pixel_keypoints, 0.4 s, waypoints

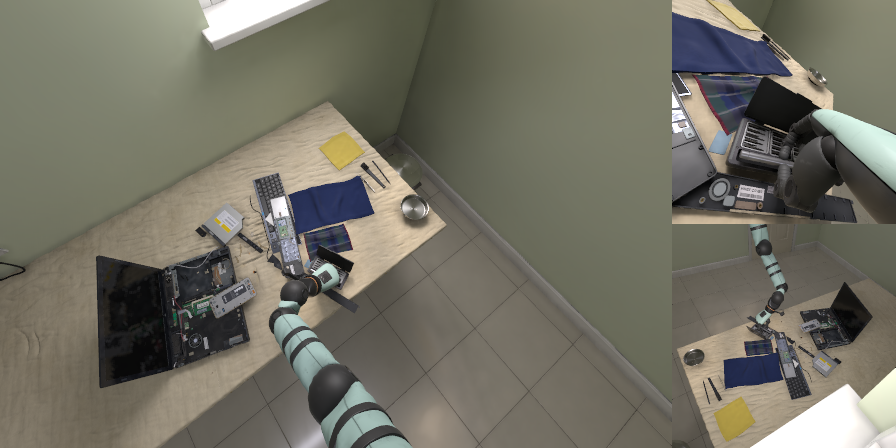R -38 191 951, 0 38 92, 75 -61 25, 0, tips 15 35 108, 21 53 110, 5 45 64, -12 42 58, -28 39 52. Base. Camera 1726, 0 -38 -93

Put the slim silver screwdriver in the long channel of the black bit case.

R488567502487581502492575502t502503499i500497498m500500500r500500500l500499500 B500500500
